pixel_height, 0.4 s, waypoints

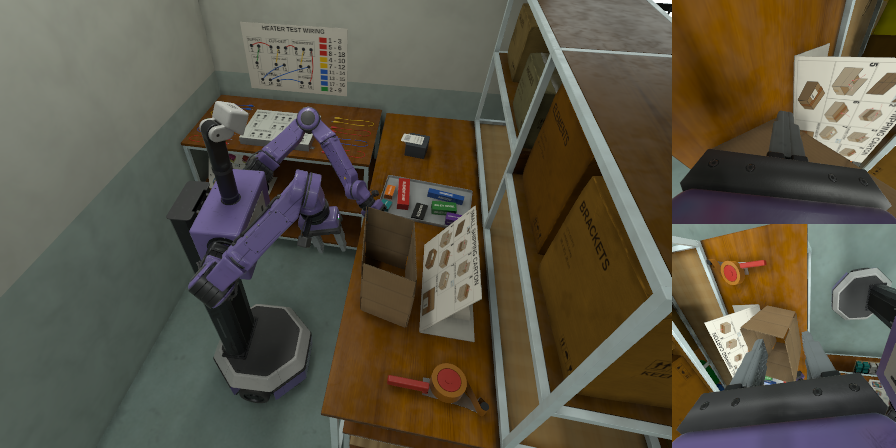R -20 763 657, 26 96 4, -96 26 12, 50. L 203 1161 1096, 65 66 -38, 57 -75 -34, 0. Base. Camera 1276, -1 72 69, 100 1 0

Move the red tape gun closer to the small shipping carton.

R331245513 B524500496
